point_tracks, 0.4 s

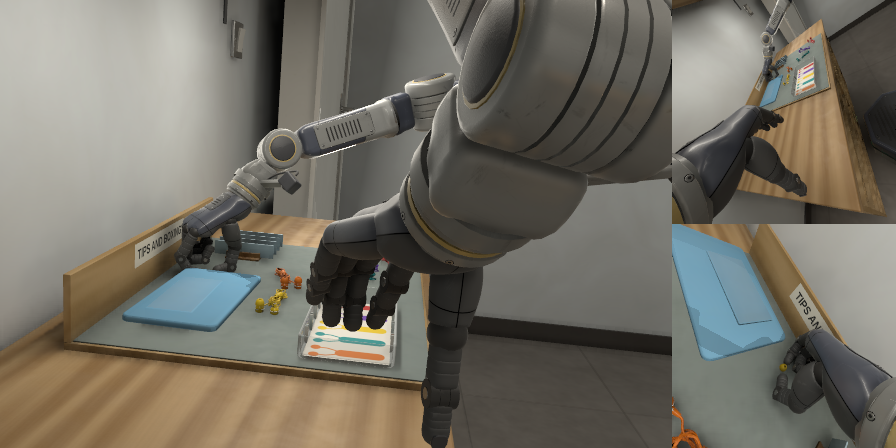R -205 86 1012, -11 98 18, -85 0 -53, 7, tips 17 31 106, 18 63 108, 7 43 74, -10 40 66, -21 39 59. L 40 89 411, -14 91 39, 28 41 -87, 96, tips 15 12 123, 21 -106 124, 4 -106 125, -13 -107 122, -28 -104 102. Base. Camera 313, 8 -98 -21
0: (211.5, 202.5, 0.991)
1: (213.7, 276.7, 1.019)
2: (197.4, 277.5, 1.005)
3: (0.017, 0.031, 0.106)
4: (0.018, 0.063, 0.108)
5: (0.007, 0.043, 0.074)
6: (-0.010, 0.040, 0.066)
7: (-0.021, 0.039, 0.059)
10: (433.8, 186.9, 0.364)
11: (434.9, 423.0, 0.360)
12: (367.9, 313.3, 0.461)
13: (0.015, 0.012, 0.123)
14: (0.021, -0.106, 0.124)
15: (0.004, -0.106, 0.125)
16: (-0.013, -0.107, 0.122)
17: (-0.028, -0.104, 0.102)
base: (0.000, 0.000, 0.000)

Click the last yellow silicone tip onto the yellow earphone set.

0: (211.5, 202.8, 0.991)
1: (211.7, 277.1, 1.017)
2: (199.4, 277.7, 1.007)
3: (0.017, 0.036, 0.106)
4: (0.018, 0.056, 0.108)
5: (0.007, 0.043, 0.073)
10: (433.5, 187.2, 0.364)
11: (434.7, 423.4, 0.360)
12: (367.7, 313.5, 0.461)
